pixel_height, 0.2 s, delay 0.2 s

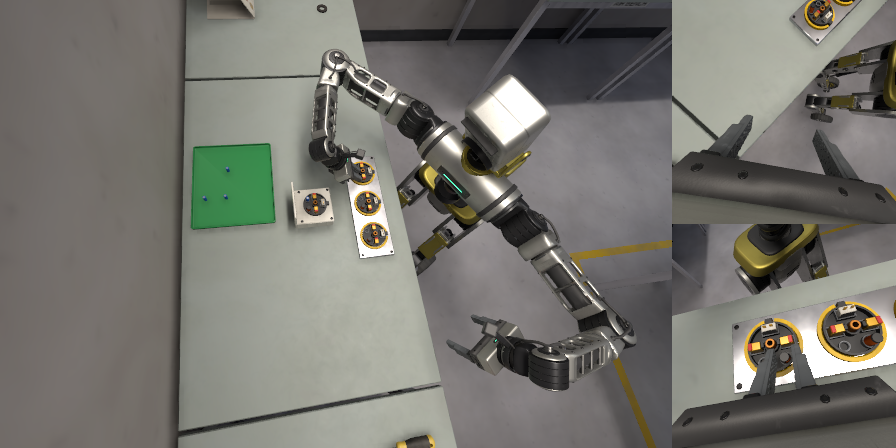R 168 912 520, 62 78 9, 14 0 -99, 21. L 404 776 12, -27 91 32, 77 0 64, 84. Base. Camera 953, 10 93 34, 99 -10 0

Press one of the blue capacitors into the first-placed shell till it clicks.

R357172049500500500496 L464331177 B500500500
